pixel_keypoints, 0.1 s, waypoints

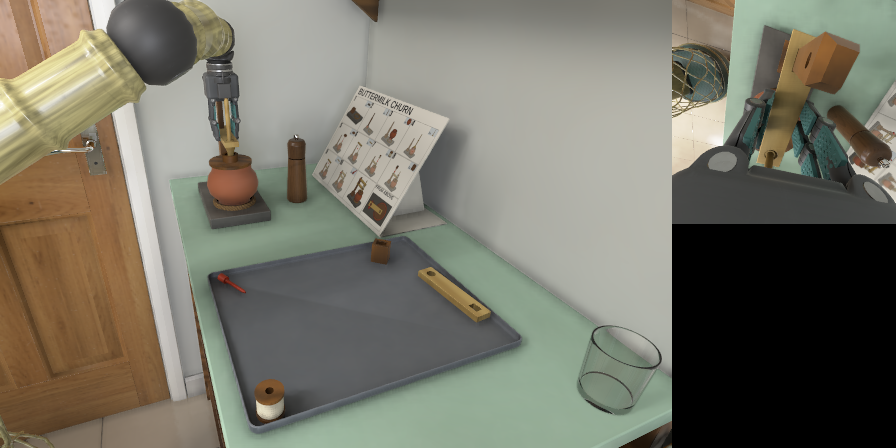R -294 -246 1141, -3 89 46, 92 -16 36, 34. Base. Camera 521, 3 -89 -46

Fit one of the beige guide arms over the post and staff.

R385294502385364507393363496 B500500500
